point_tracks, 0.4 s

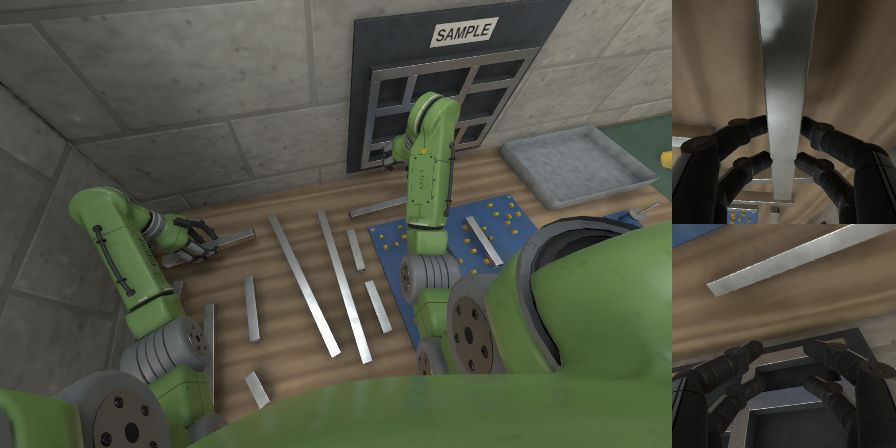R 187 -181 719, 0 8 100, -100 -2 1, 34, tips 18 -25 146, 18 25 146, -18 25 146, -18 -26 146. L -354 60 685, 36 36 86, -37 -79 48, 20, tips 18 17 146, 18 -18 146, -18 -18 146, -18 18 146. Base. Camera 684, 0 -52 -85
0: (411.3, 144.9, 0.599)
1: (408.0, 161.2, 0.719)
2: (389.5, 160.9, 0.719)
3: (0.018, -0.025, 0.146)
4: (0.018, 0.025, 0.146)
5: (-0.018, 0.025, 0.146)
6: (-0.018, -0.026, 0.146)
10: (167.6, 230.3, 0.581)
11: (207.3, 238.8, 0.694)
12: (209.1, 250.7, 0.675)
13: (0.018, 0.017, 0.146)
14: (0.018, -0.018, 0.146)
15: (-0.018, -0.018, 0.146)
16: (-0.018, 0.018, 0.146)
base: (0.000, 0.000, 0.000)

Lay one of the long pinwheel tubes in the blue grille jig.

0: (411.4, 144.9, 0.600)
1: (408.1, 161.2, 0.719)
2: (389.7, 160.9, 0.720)
4: (0.018, 0.024, 0.146)
10: (207.7, 214.1, 0.587)
11: (241.4, 227.8, 0.696)
12: (242.7, 234.9, 0.684)
13: (0.018, 0.001, 0.139)
14: (0.018, 0.007, 0.135)
15: (-0.018, 0.007, 0.135)
16: (-0.018, -0.006, 0.135)
